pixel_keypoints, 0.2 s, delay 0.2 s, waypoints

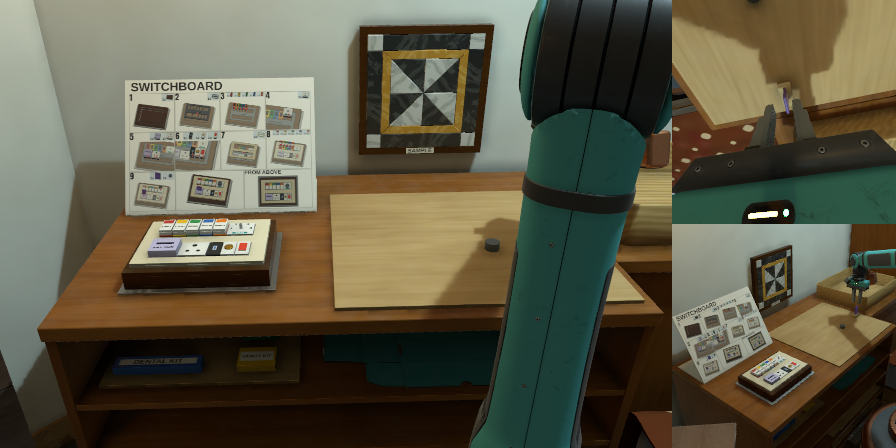R 445 -51 1032, 0 89 45, -3 -45 89, 24. Camera 1318, -1 -89 -46

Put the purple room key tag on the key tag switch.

R753371505746470505736455505
